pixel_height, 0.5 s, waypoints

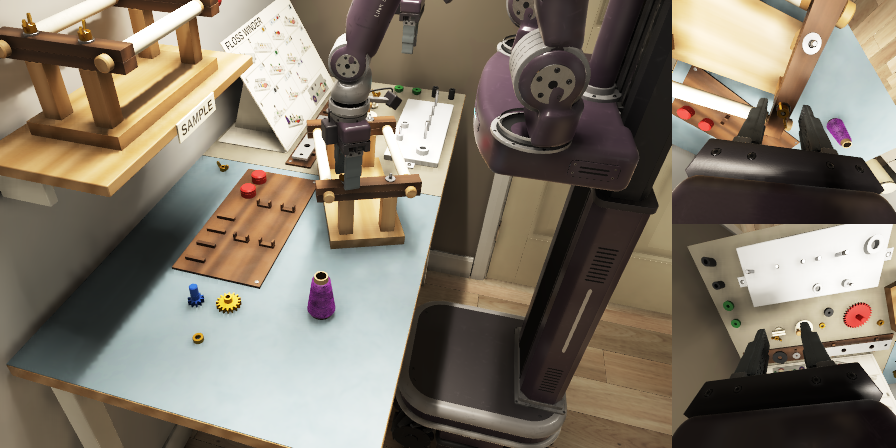R 196 500 1369, 1 100 0, -26 0 -96, 45. L 27 549 831, 0 100 0, 29 0 -96, 45. Base. Camera 700, 1 63 78, 100 -1 0

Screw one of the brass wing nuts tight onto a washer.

R408044199 L346174151500501500459 B500500500
